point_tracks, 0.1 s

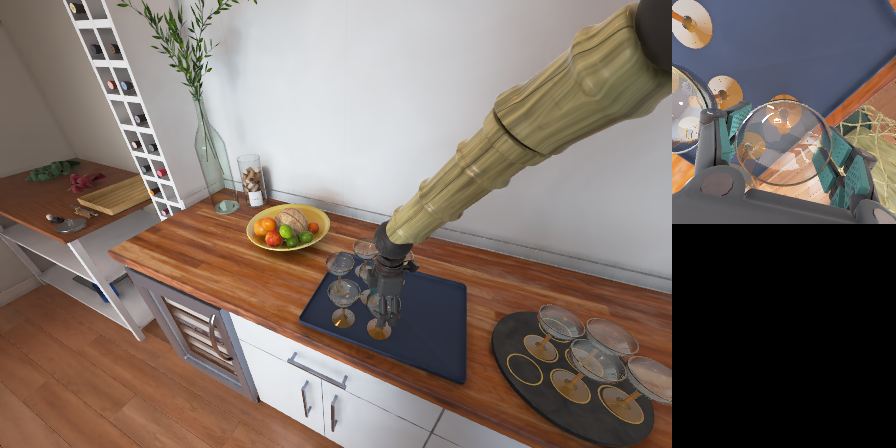R 126 224 707, -1 83 56, 8 56 -82, 88. Base. Camera 695, 0 -83 -56
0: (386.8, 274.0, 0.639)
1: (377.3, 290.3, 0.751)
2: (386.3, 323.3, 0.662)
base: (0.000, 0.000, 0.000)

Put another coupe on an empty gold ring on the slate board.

0: (391.1, 263.3, 0.620)
1: (381.0, 283.0, 0.728)
2: (390.1, 312.8, 0.647)
